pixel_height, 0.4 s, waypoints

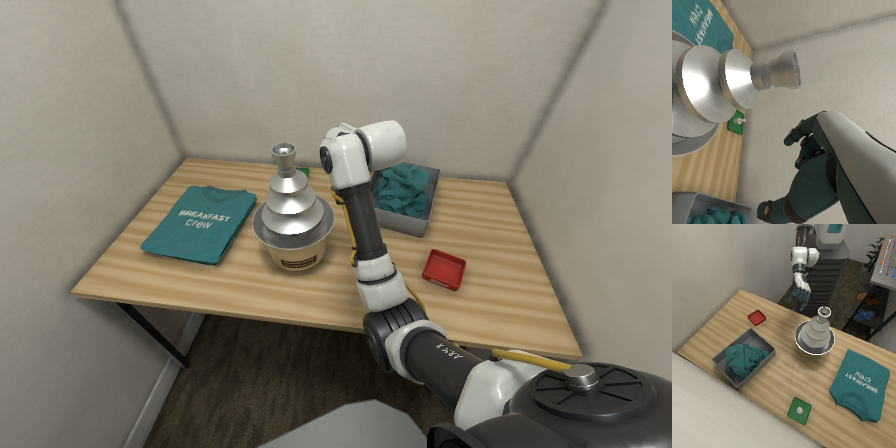R 18 394 586, 21 77 60, -83 -18 53, 50, tips 15 2 125, 15 91 126, 6 43 74, -10 40 66, -21 39 59. Base. Head -23 46. Camera 750, 0 72 70, 100 0 0

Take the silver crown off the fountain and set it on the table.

R327142403458516538502t500498500i500502500m500500501r500500501l500500500 B500500500 E500500
